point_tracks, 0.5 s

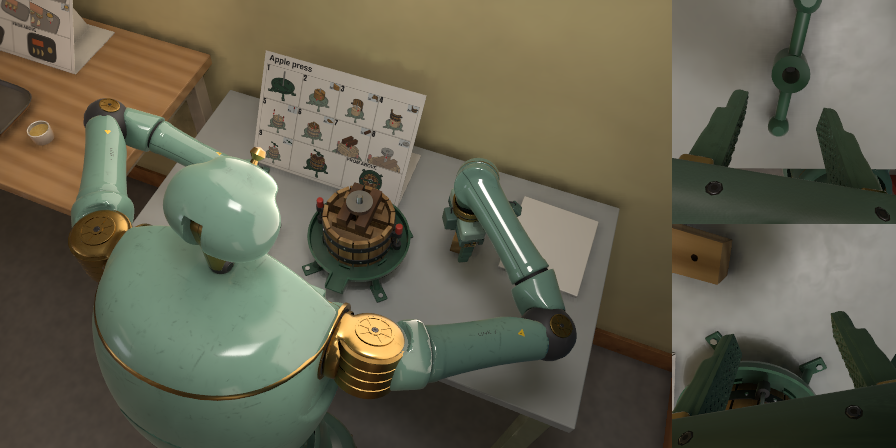R 262 36 1252, 2 54 84, 11 84 -54, 70. L -194 21 1393, 1 55 84, 81 49 -33, 54. Base. Camera 2015, -2 -55 -84
0: (467.8, 208.5, 1.151)
1: (453.7, 222.4, 1.276)
2: (463.0, 258.5, 1.227)
10: (246.0, 202.6, 1.292)
11: (265.1, 239.6, 1.381)
12: (241.2, 224.2, 1.405)
base: (0.000, 0.000, 0.000)

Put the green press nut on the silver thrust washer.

0: (467.3, 207.8, 1.152)
1: (453.3, 221.9, 1.277)
2: (462.6, 257.9, 1.229)
10: (245.8, 202.1, 1.294)
11: (264.9, 239.2, 1.382)
12: (241.1, 223.8, 1.407)
base: (-0.004, -0.011, 0.017)
